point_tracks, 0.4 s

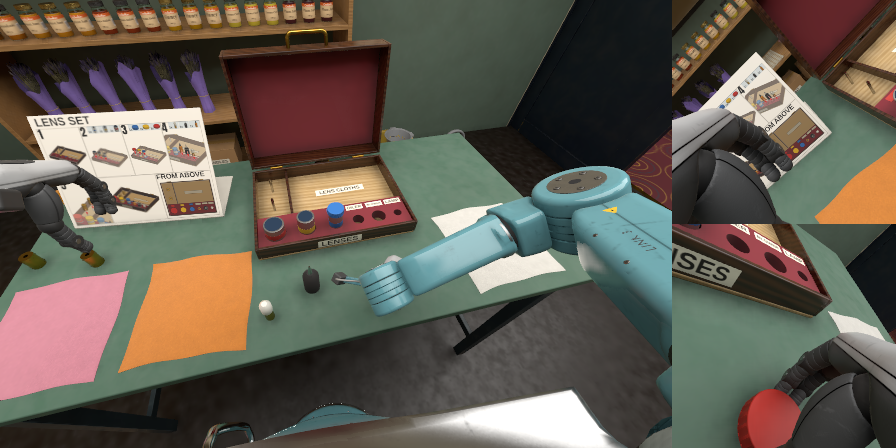R 120 151 614, 0 64 77, 53 -65 55, 53, tips 15 11 125, 21 79 126, 4 80 125. L -356 0 379, 0 64 77, 13 76 -64, 56, tips 15 -11 125, 21 -82 125, 4 -82 125. Base. Head -8 50. Camera 584, 0 -64 -77
0: (394.1, 259.5, 0.522)
1: (378.4, 298.8, 0.594)
2: (391.4, 274.7, 0.634)
3: (0.015, 0.011, 0.125)
4: (0.021, 0.079, 0.126)
5: (0.004, 0.080, 0.125)
10: (16.9, 154.5, 0.287)
11: (81.0, 244.2, 0.355)
12: (105.0, 204.9, 0.403)
13: (0.015, -0.011, 0.125)
14: (0.021, -0.082, 0.125)
15: (0.004, -0.082, 0.125)
base: (0.000, 0.000, 0.000)
head: (-0.141, 0.871)

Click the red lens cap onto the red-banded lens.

0: (394.1, 259.6, 0.522)
1: (379.9, 296.1, 0.598)
2: (390.1, 277.2, 0.630)
3: (0.017, 0.041, 0.119)
4: (0.020, 0.059, 0.122)
5: (0.005, 0.067, 0.122)
10: (16.9, 154.5, 0.287)
11: (80.9, 244.3, 0.355)
12: (105.1, 204.7, 0.404)
13: (0.015, -0.011, 0.124)
